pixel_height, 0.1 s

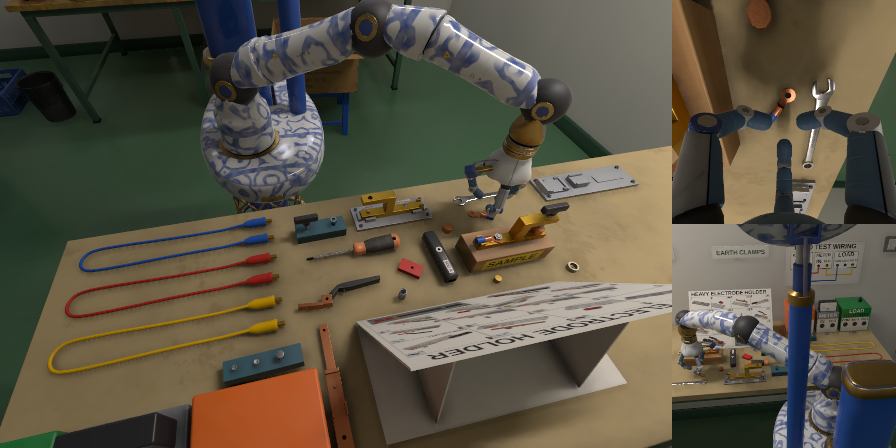R 355 542 496, 0 100 0, 26 1 97, 30, tips 0 -23 133, 20 12 133, -20 12 132. Base. Camera 583, 1 78 62, 100 -1 0

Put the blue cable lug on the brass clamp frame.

R487203036500501500501t500501500i500500500m500500500 B500500500
